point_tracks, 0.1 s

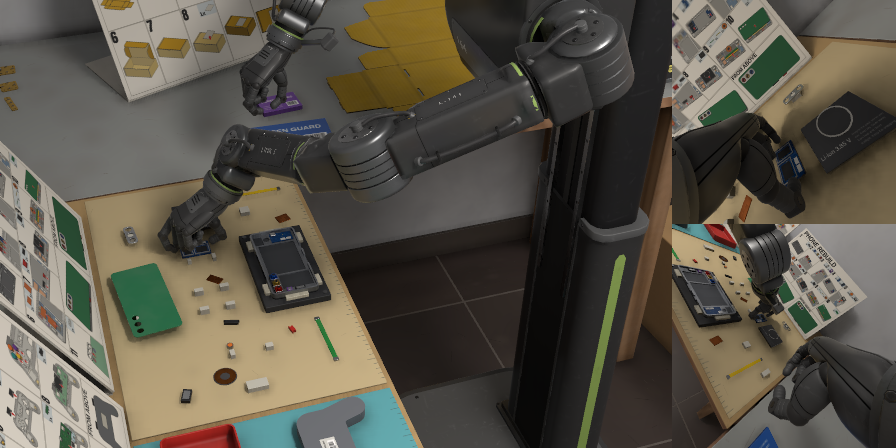R -120 -194 1814, 0 79 61, -78 39 -50, 7, tips 15 25 91, 15 54 91, 6 36 62, -8 34 55, -18 33 50. L -231 39 1715, 0 79 61, 94 -21 27, 33, tips 13 -8 92, 12 -71 93, 5 -37 62, -8 -34 55, -18 -34 49. Base. Camera 1084, 0 -79 -61
0: (262.3, 48.5, 1.741)
1: (271.9, 108.1, 1.821)
2: (259.1, 113.4, 1.808)
3: (0.015, 0.025, 0.091)
4: (0.015, 0.054, 0.091)
5: (0.006, 0.036, 0.062)
6: (-0.008, 0.034, 0.055)
7: (-0.018, 0.033, 0.050)
10: (186.4, 187.1, 1.641)
11: (209.0, 243.4, 1.722)
12: (176.9, 250.5, 1.708)
13: (0.013, -0.008, 0.092)
14: (0.012, -0.071, 0.093)
15: (0.005, -0.037, 0.062)
16: (-0.008, -0.034, 0.055)
17: (-0.018, -0.034, 0.049)
base: (0.000, 0.000, 0.000)

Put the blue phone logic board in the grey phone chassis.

0: (262.4, 48.5, 1.741)
1: (271.9, 108.0, 1.821)
2: (259.2, 113.3, 1.807)
6: (-0.008, 0.033, 0.055)
7: (-0.018, 0.032, 0.049)
10: (186.6, 190.6, 1.646)
11: (209.0, 246.6, 1.726)
12: (176.8, 253.7, 1.712)
14: (0.013, -0.071, 0.093)
16: (-0.008, -0.034, 0.054)
